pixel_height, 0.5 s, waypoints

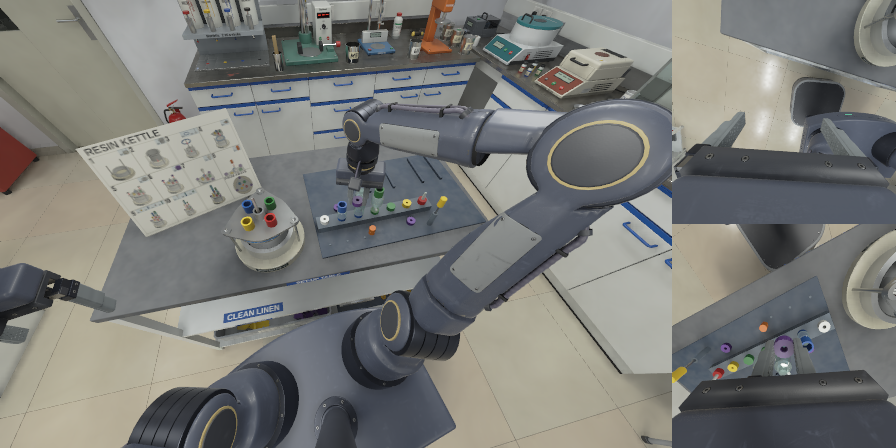R 59 463 404, 1 100 1, -99 1 14, 26. L -427 372 79, 0 100 0, 93 0 37, 110. Base. Head -22 55. Camera 658, 0 82 57, 100 0 0

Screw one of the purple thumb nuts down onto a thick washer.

R316203202500449500474 L061318286500500500500 B500500500
